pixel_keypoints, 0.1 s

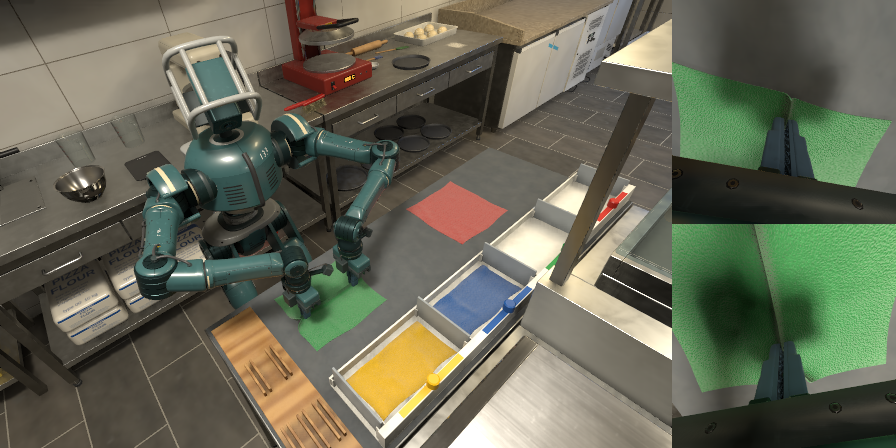R -85 248 1040, 9 75 65, 64 46 -62, 2. L 51 169 1112, 9 75 65, 63 47 -62, 2. Base. Camera 876, -9 -75 -65

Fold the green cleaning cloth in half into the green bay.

R461582487464620491471629485 L514534488520581486513572491 B500500500
